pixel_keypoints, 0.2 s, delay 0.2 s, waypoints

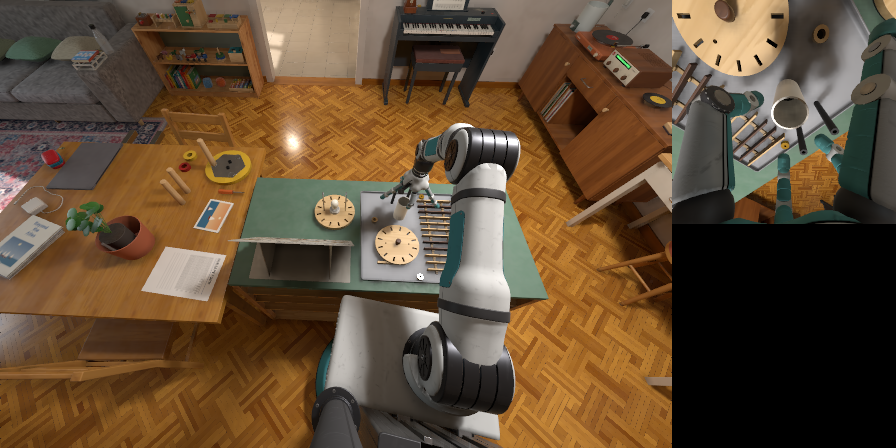R 311 -116 1046, 0 51 86, 20 -84 50, 84, tips 0 -50 147, 113 -37 129, 29 40 147, -30 40 146, -111 -36 131. Base. Camera 995, 0 -51 -86

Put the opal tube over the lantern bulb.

R579431508570473510571447504t500505500i500500500m497496500r503496500l499499498 B500500500
